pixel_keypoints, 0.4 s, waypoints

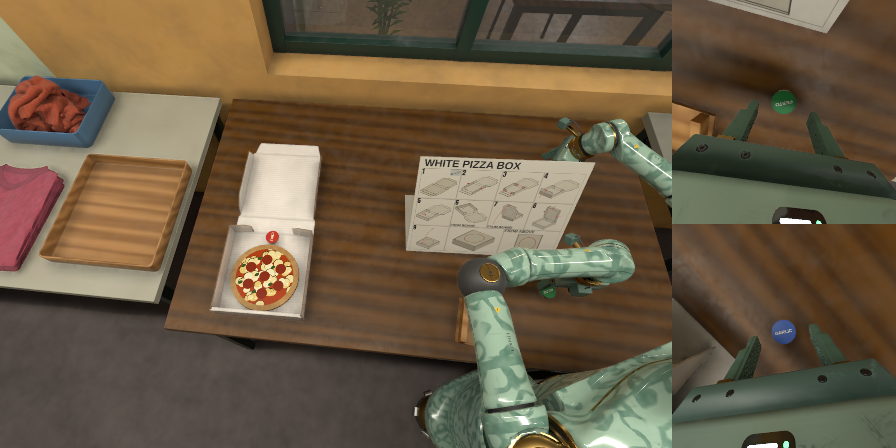R 642 -187 1109, -29 18 94, 61 -72 33, 68. L 586 168 942, 3 43 90, 100 6 -6, 68. Base. Camera 997, -3 -43 -90

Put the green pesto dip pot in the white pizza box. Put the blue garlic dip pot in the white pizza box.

R731396522692429522703404519 L739576527728597524698595523 B500500500
